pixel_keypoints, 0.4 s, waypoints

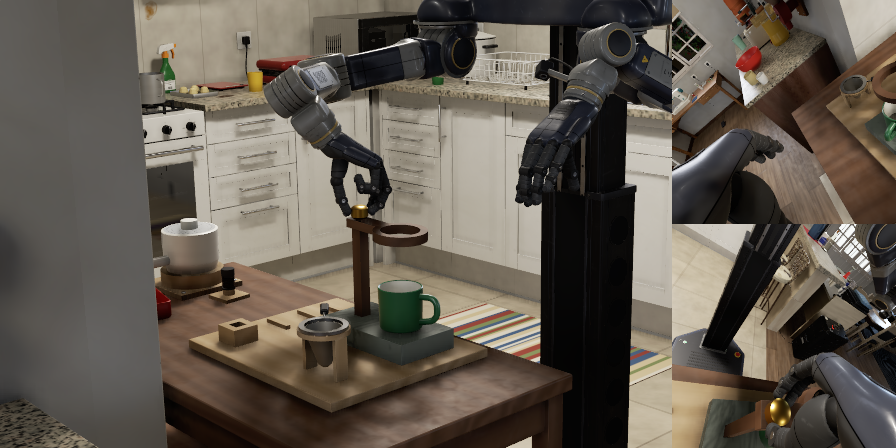R 40 -29 1921, 4 97 23, 97 -9 22, 26, tips 15 25 124, 24 66 125, 6 66 125, -10 41 66, -21 39 59. L 325 -52 1704, 4 97 24, 77 -18 61, 96, tips 15 12 123, 21 -106 124, 4 -106 125, -13 -107 122, -28 -104 102. Base. Camera 1525, -3 -97 -24

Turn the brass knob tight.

R520370500513474501530473498t500511498i500494499m500495499r500500496l501500497 L711331500735439500685457500 B500500500
